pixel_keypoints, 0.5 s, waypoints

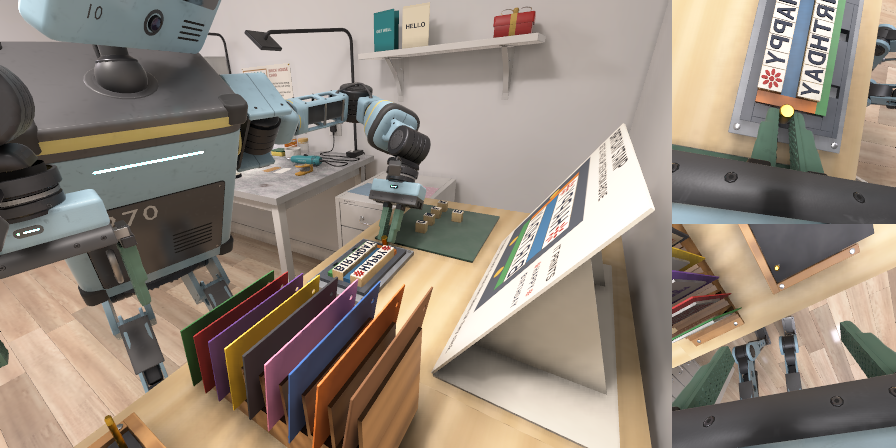R -264 96 328, 6 91 42, -74 32 -59, 110. L 112 27 711, -24 97 -3, -81 -18 55, 13. Base. Camera 366, -7 -91 -41

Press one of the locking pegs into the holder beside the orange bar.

R187477501311598500155693500 L562448511546525504553528514 B499500500
